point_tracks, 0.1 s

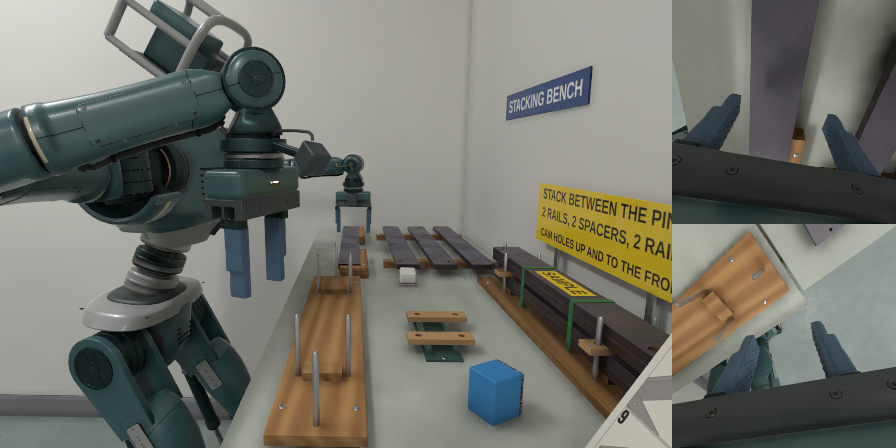R -86 60 488, 1 99 17, -42 16 -89, 56. L 57 14 1436, 0 99 16, 99 2 -14, 86. Base. Camera 335, -1 -99 -16
0: (253.6, 167.9, 0.468)
1: (276.5, 268.1, 0.522)
2: (236.9, 286.2, 0.454)
10: (352.5, 190.7, 1.416)
11: (368.6, 227.6, 1.428)
12: (336.4, 227.0, 1.443)
base: (0.000, 0.000, 0.000)

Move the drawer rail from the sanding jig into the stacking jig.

10: (349.4, 193.5, 1.448)
11: (365.3, 229.4, 1.464)
12: (333.6, 229.2, 1.470)
